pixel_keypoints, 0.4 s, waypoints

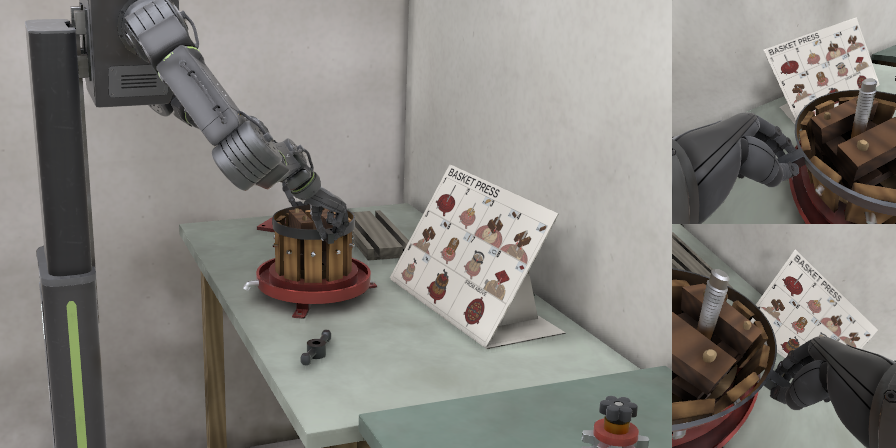R -14 21 2125, 0 93 36, 95 -11 28, 8, tips 12 29 104, 20 50 105, 6 50 105, -8 36 47, -18 35 42. L -82 -45 2323, 14 98 -11, -95 10 -28, 8, tips 13 -27 105, 21 -48 105, 5 -49 105, -9 -36 47, -18 -35 43. Base. Camera 847, 1 -95 -31

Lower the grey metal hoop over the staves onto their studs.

R492441502488522502497520501t503523490i498489495m499488495r500500500l500500500 L457401501459477502468476501t504476490i497513494m500509496r500501500l500500500 B500500500
